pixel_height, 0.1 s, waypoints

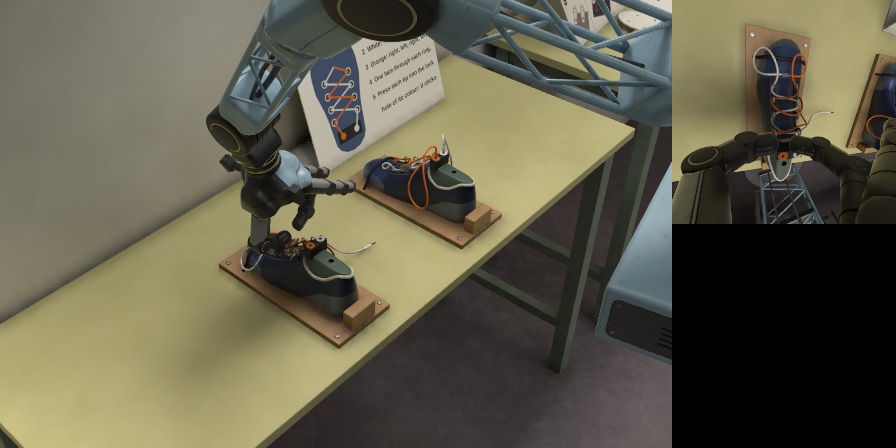R -89 945 1131, 20 96 21, 62 -29 73, 12, tips 0 -19 158, 30 124 157, 0 16 160, -30 122 159. Base. Camera 1087, -1 63 77, 100 2 0

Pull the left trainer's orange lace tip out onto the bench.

R292232144486458502499t500499500i500500500m500500500r500503497 B500500500
